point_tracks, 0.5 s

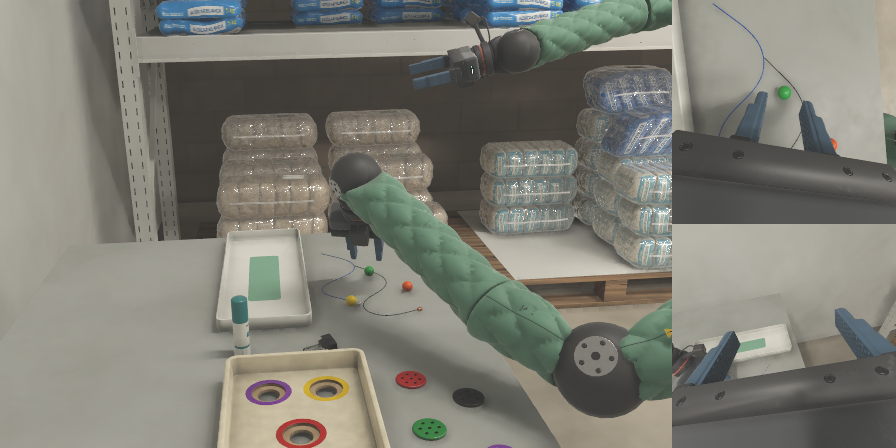R 168 -307 1460, -97 21 13, 3 -44 90, 110. L 58 54 1349, 12 63 77, 98 5 -19, 38. Camera 1370, -2 -95 -33
0: (473.7, 60.7, 1.444)
1: (418.5, 82.9, 1.401)
2: (413.8, 67.3, 1.518)
10: (359.9, 211.0, 1.257)
11: (380.4, 252.4, 1.343)
12: (350.6, 250.6, 1.354)

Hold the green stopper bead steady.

0: (473.8, 60.8, 1.444)
1: (418.6, 82.8, 1.401)
2: (413.9, 67.3, 1.518)
10: (361.0, 214.7, 1.263)
11: (379.8, 255.6, 1.350)
12: (353.2, 254.0, 1.360)
